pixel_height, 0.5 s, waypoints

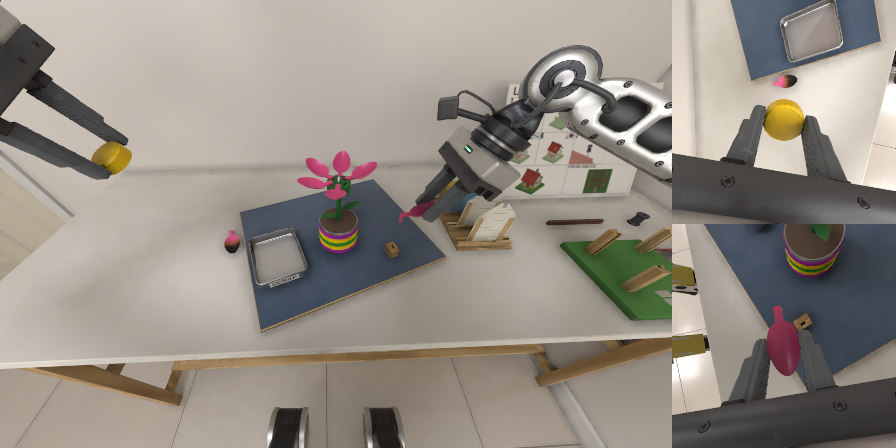R 159 255 294, -45 89 -2, -4 0 100, 29. L -267 124 238, 20 90 38, -9 40 -91, 36. Base. Head 0 45. Camera 422, 0 71 70, 100 0 0

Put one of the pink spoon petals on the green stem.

R416171251499542499498 L101151298500500500490 B500500500
